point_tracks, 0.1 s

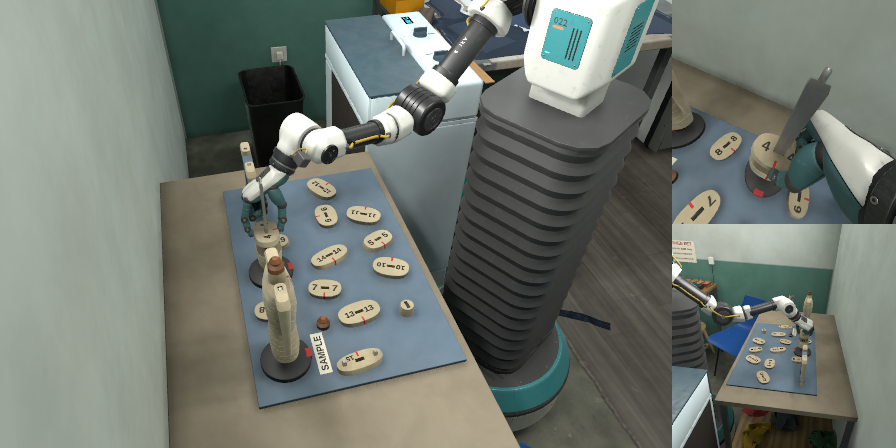R -155 10 1213, 9 91 40, -97 18 -19, 31, tips 15 16 124, 15 79 125, 6 45 63, -10 43 56, -22 42 51. Base. Camera 979, 0 -73 -68
0: (256.7, 176.0, 1.165)
1: (276.2, 225.6, 1.218)
2: (253.1, 229.7, 1.208)
3: (0.015, 0.016, 0.124)
4: (0.015, 0.079, 0.125)
5: (0.006, 0.045, 0.063)
6: (-0.010, 0.043, 0.056)
7: (-0.022, 0.042, 0.051)
base: (0.000, 0.000, 0.000)

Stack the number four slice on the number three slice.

0: (257.9, 184.4, 1.181)
1: (273.6, 233.6, 1.232)
2: (257.5, 236.5, 1.225)
3: (0.015, 0.031, 0.121)
4: (0.016, 0.065, 0.123)
5: (0.006, 0.044, 0.063)
6: (-0.011, 0.043, 0.056)
7: (-0.021, 0.041, 0.051)
